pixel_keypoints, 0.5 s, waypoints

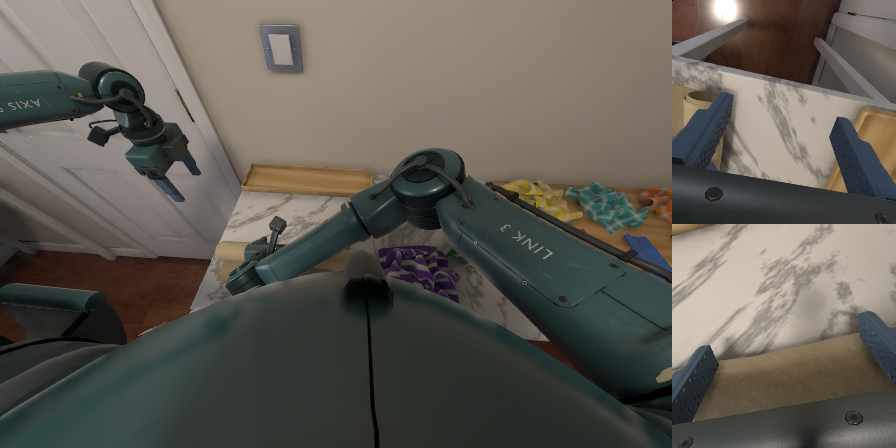R -122 48 561, 6 -24 97, 100 7 -5, 110. L -351 -96 526, 1 58 82, 8 -82 57, 76. Base. Head 6 54. Camera 1375, 0 -58 -81

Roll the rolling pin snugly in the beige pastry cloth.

R434548497425518498476524498 L316370500 B500500500 E500500
